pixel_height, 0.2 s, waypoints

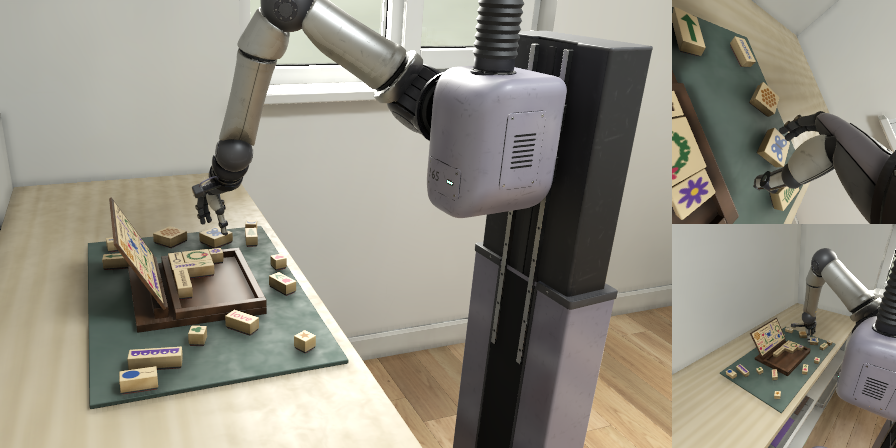R -237 509 1259, 8 99 7, -63 0 78, 63, tips 12 1 105, 20 77 105, 5 76 106, -8 34 55. Base. Camera 580, 1 37 93, 100 -3 0

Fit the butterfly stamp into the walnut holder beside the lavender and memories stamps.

R214221061494485506501t500500500i500500500m500500500r500500500 B500500500
